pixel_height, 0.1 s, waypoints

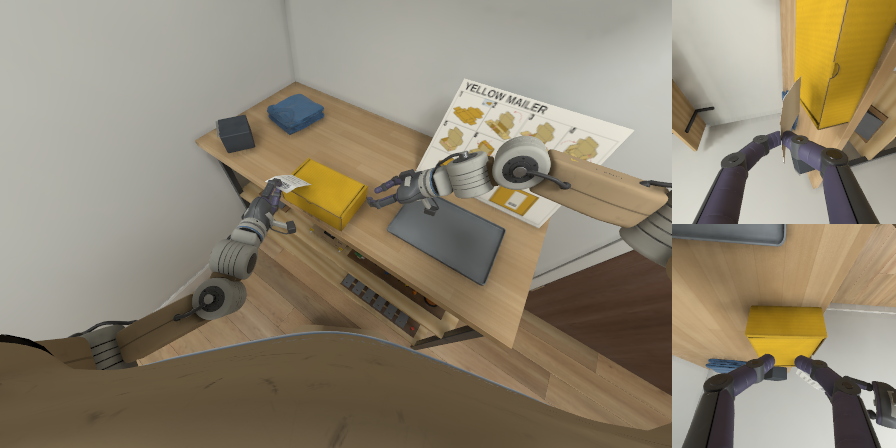R 106 462 387, -59 71 40, -57 -1 -82, 22, tips 0 -19 146, 0 20 147. L -152 447 399, 18 21 96, -13 97 -19, 0, tips 0 4 145, 0 -7 146. Base. Head 5 57. Camera 602, 0 84 54, 100 0 0

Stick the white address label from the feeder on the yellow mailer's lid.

R368187138501498500494t500503500i500496500 L292183156504501497500t500481489i500529482 B500499501
